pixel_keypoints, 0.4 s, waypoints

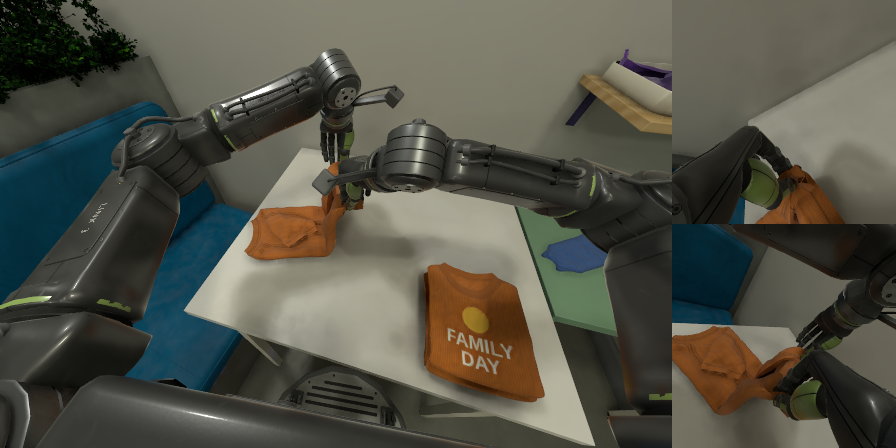R 28 -46 471, -6 55 83, -35 -79 50, 0, tips 16 41 125, 22 54 127, 4 53 126, -13 47 121, -28 49 109. L 19 -153 567, 0 75 66, -3 66 -75, 1, tips 14 -31 124, 21 -47 125, 6 -46 125, -12 -47 122, -28 -49 109. Base. Head 9 49. Camera 492, 0 -66 -75

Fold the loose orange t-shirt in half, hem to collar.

R492395477492470481488460482t504538479i497475489m501490495r500500500l500500500 L485328483487408491488405481t505464484i498519490m499510494r500500500l500500500 B500500500 E500500
